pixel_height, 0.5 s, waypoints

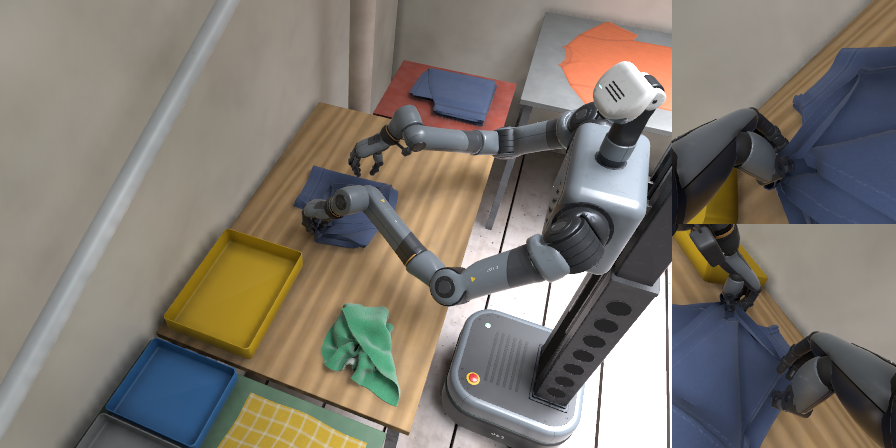R 89 1133 1214, -6 100 3, -100 -6 0, 26, tips 17 25 123, 25 68 125, 6 68 124, -15 69 121. L -57 1200 1047, -6 100 3, 86 7 -50, 0, tips 17 -38 123, 24 -55 124, 6 -54 125, -13 -48 121. Base. Camera 1234, 0 75 66, 100 0 0

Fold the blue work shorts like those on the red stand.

R378172105498492495499t500500500i500500500m500500500r500501501 L317225033t505463480i498521490m500513493r500500500 B500500500
